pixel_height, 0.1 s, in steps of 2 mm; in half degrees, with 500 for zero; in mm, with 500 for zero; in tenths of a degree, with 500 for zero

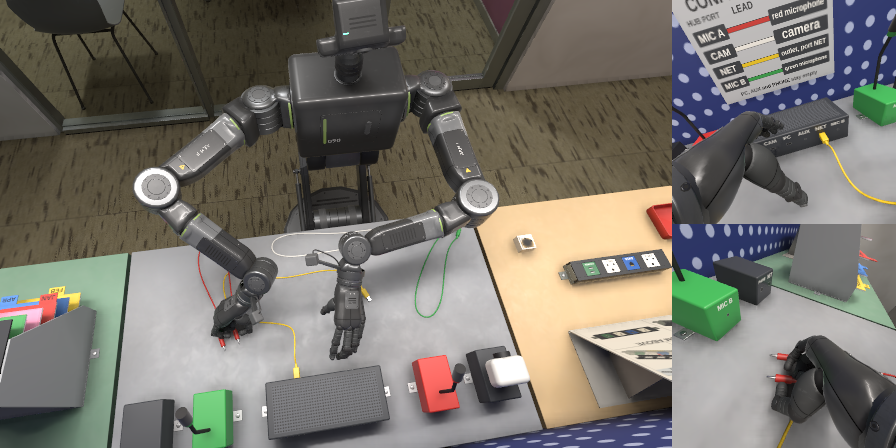R -250 1028 172, 8 91 -40, -98 0 -19, 10, tips 17 29 107, 18 65 108, 6 44 74, -10 40 66, -22 39 60. L 1 919 162, -35 87 -34, -24 27 93, 96, tips 15 12 123, 21 -106 124, 4 -106 125, -13 -107 122, -28 -104 102. Base. Camera 1851, 2 90 44, 100 -2 0

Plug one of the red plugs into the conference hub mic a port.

R235335408500500500499t500499499i500499500m500500500r499500500l501500500 L328331466i500500500m500500500l500500500 B500500500
